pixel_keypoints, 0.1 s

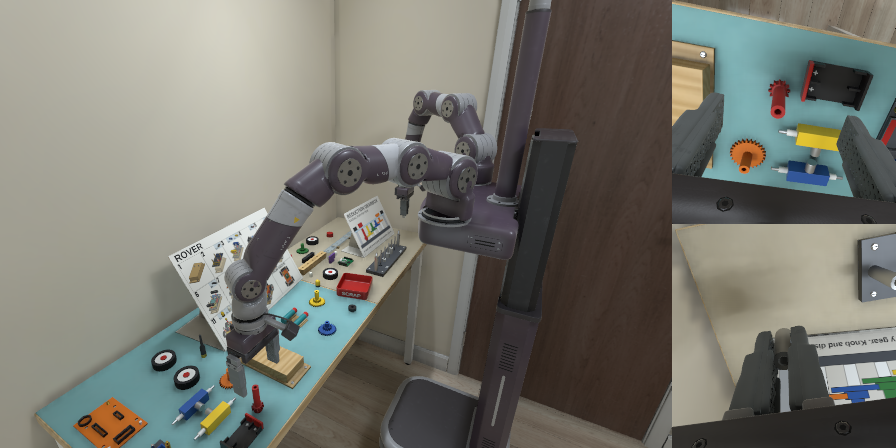R 312 -54 1563, 2 92 38, -49 34 -80, 13. L -165 311 718, 1 92 38, -50 34 -80, 90. Base. Camera 684, -1 -92 -38

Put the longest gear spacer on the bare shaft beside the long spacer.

R561448476561485473560487480 L415650499402747500438693500 B500500500
